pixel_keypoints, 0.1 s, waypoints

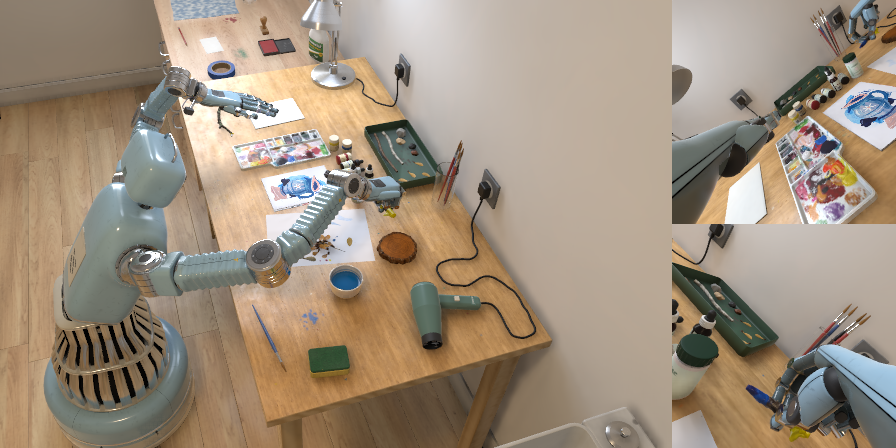R 145 -52 1870, 0 69 73, 83 -40 38, 9, tips 16 74 126, 25 100 127, 7 100 127, -10 65 57, -22 62 51. L -311 -307 2039, -3 70 71, -95 20 -23, 54, tips 57 -140 60, 29 -204 87, 5 -218 92, -20 -206 88, -44 -175 77. Camera 2117, 3 -70 -72

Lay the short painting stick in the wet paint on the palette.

R530419490525468492530464490t500507498i499495499m500496499r500500500l501500500 L398307500389358500415351501t500500501i500501499m500501501r500500500l500500500
